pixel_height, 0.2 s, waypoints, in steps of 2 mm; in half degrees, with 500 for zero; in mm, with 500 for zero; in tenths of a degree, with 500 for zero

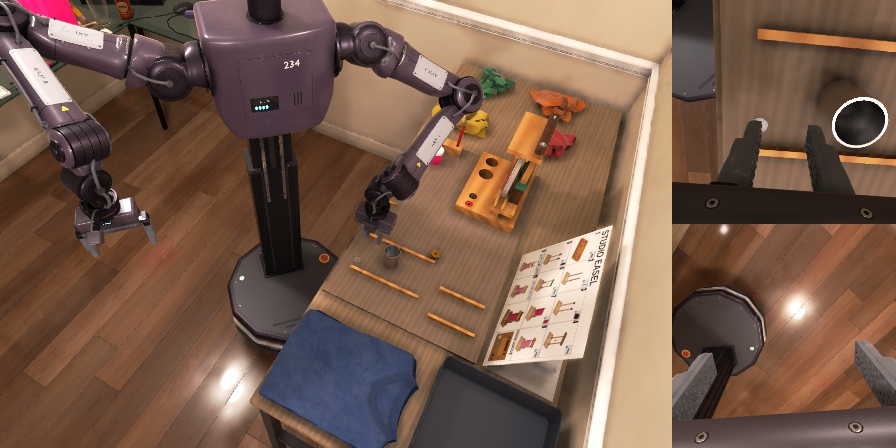R -437 842 573, 0 100 0, -95 0 -30, 110. L 147 1113 801, 1 100 0, 89 -1 -46, 35. Base. Camera 2000, 3 80 61, 100 -3 0

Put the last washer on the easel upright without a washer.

R123243579 L361245431500500500500 B500500500
